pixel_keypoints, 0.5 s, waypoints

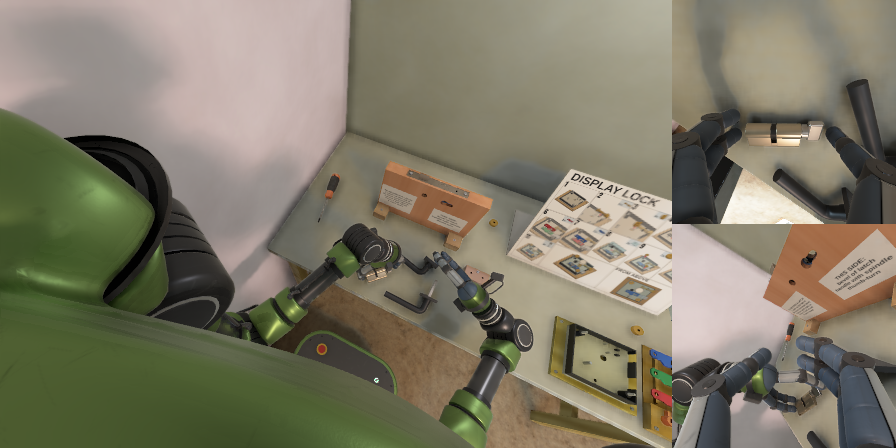R 274 90 722, -48 -72 51, 54 22 81, 27, tips 0 -23 145, 12 21 146, -12 21 146. L 130 139 843, 0 48 88, 97 -21 11, 93, tips 0 56 145, 12 -55 146, -12 -54 147. Base. Camera 825, 0 -48 -88

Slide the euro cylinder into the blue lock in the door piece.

R636608500600548495605551504t500500500i500500500m500500500 L547545504555562502528572505t500483500i500501500m500522500 B500500500
